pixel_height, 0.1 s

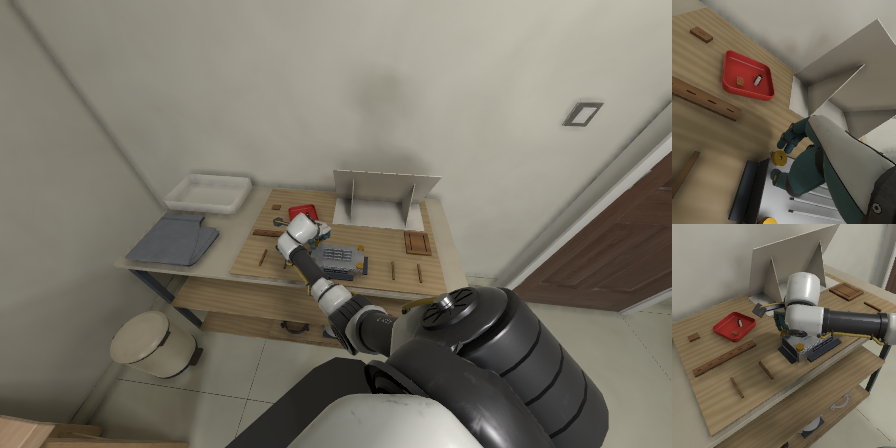R -78 680 565, 1 100 0, 33 0 95, 31, tips 15 24 124, 23 70 125, 6 70 125, -10 41 61, -22 40 55. Base. Head -39 45. Camera 760, 0 71 70, 100 0 0

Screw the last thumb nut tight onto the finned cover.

R315242080500447501501t500500500i500501500m500499500r500500503l500500502 B500500500
